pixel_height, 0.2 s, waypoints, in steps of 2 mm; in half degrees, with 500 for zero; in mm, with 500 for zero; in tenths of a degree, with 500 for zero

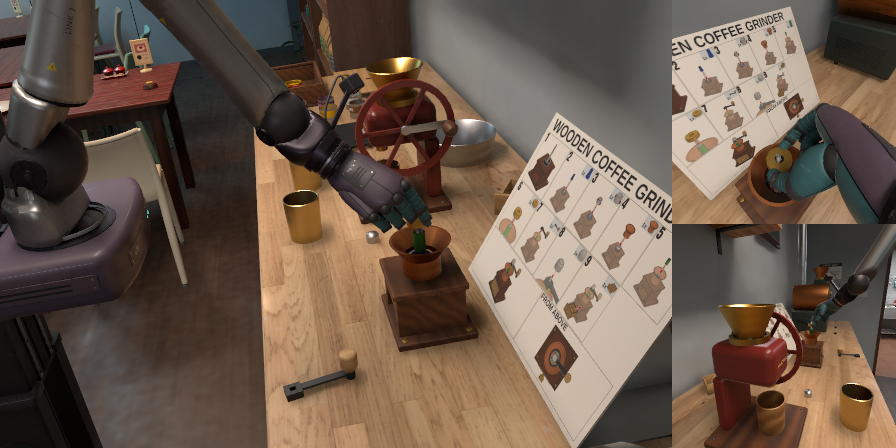R 60 457 866, 49 81 31, 54 0 -84, 15, tips 15 25 124, 15 66 126, 7 45 63, -10 43 57, -21 39 53. Base. Camera 1555, -6 47 88, 99 12 0

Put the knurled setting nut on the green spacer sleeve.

R415219544500500500485t501516496i502485496m500500500r500500500l501500500 B500500500
